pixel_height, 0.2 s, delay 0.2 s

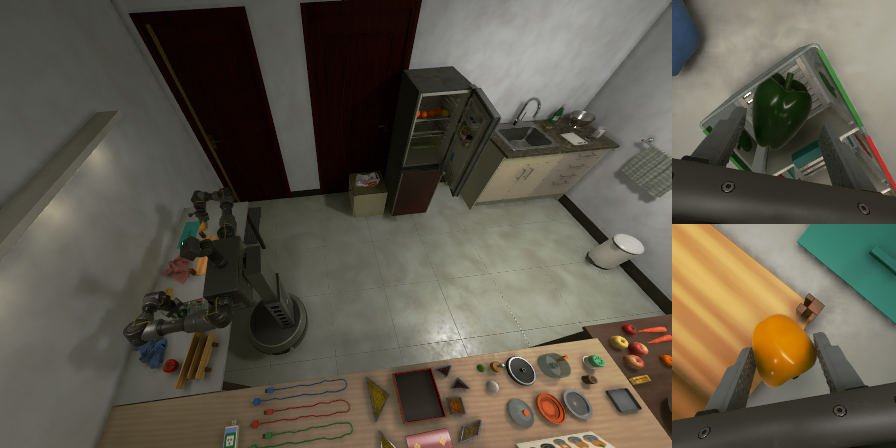R -1145 1544 1187, -20 93 -31, -85 0 53, 58. L -1096 1601 498, -7 100 4, 53 0 85, 72. Base. Camera 1702, -2 79 61, 100 3 0

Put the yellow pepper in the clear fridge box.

R203234160499464500499 L176312129500498500518 B500500500
